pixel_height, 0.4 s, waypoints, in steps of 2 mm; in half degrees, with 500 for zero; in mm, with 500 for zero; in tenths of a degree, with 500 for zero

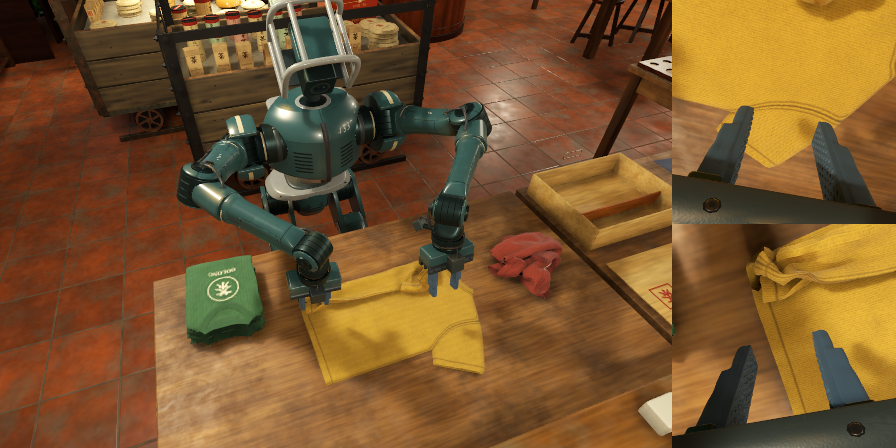R -67 796 589, -5 99 16, 97 1 25, 44. L 233 776 612, 6 98 -17, 93 1 37, 46. Base. Camera 1691, -1 68 73, 100 2 0

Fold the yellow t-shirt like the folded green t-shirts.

R310296447496531502494 L437276457502470504503
